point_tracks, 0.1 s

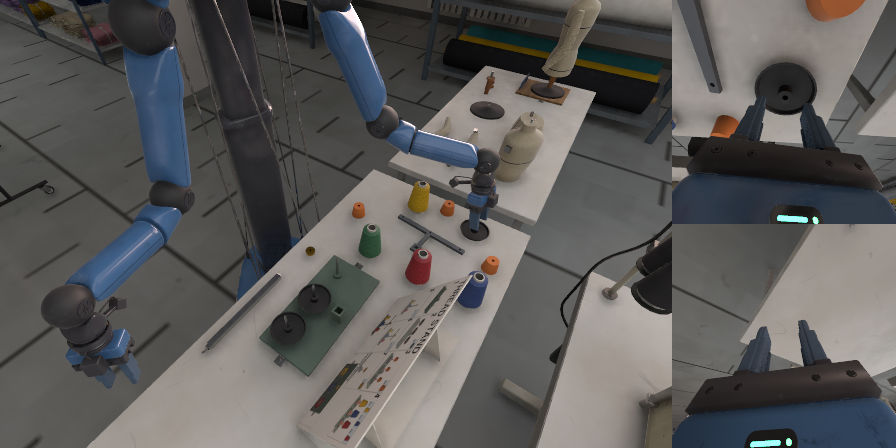R -452 324 729, 5 81 58, 98 -14 11, 40. L 467 -10 1130, 16 76 62, 69 -54 49, 50. Base. Camera 884, -1 -68 -74
0: (95.2, 341.3, 0.659)
1: (106.0, 378.7, 0.726)
2: (136.1, 373.4, 0.732)
10: (481.2, 189.7, 1.055)
11: (482.5, 214.2, 1.147)
12: (472.2, 225.6, 1.113)
base: (0.000, 0.000, 0.000)

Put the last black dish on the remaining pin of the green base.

0: (95.2, 341.2, 0.659)
1: (106.1, 378.7, 0.726)
2: (136.1, 373.4, 0.732)
10: (480.9, 190.5, 1.057)
11: (482.3, 214.9, 1.149)
12: (472.0, 226.3, 1.115)
